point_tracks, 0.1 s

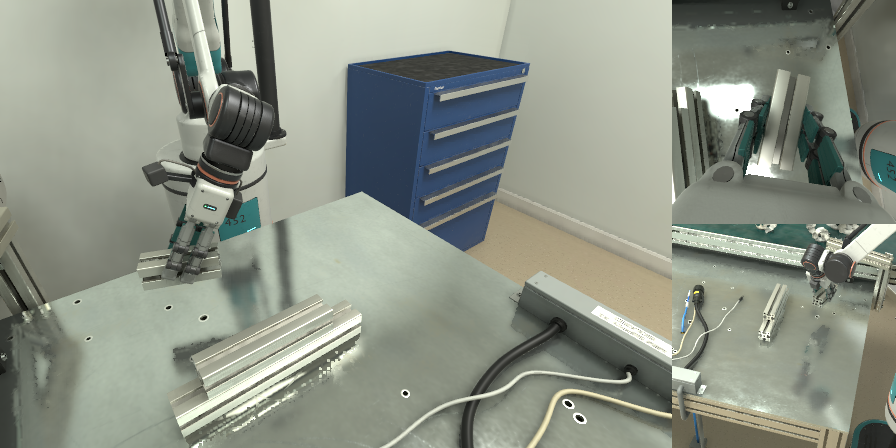R -251 58 615, -47 80 36, -27 -52 81, 45. Camera 505, 0 -84 -54
0: (206.8, 197.5, 0.571)
1: (180.0, 270.8, 0.589)
2: (182.3, 247.0, 0.641)

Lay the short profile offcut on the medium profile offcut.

0: (218.0, 182.5, 0.538)
1: (191.5, 259.9, 0.557)
2: (189.5, 241.6, 0.596)
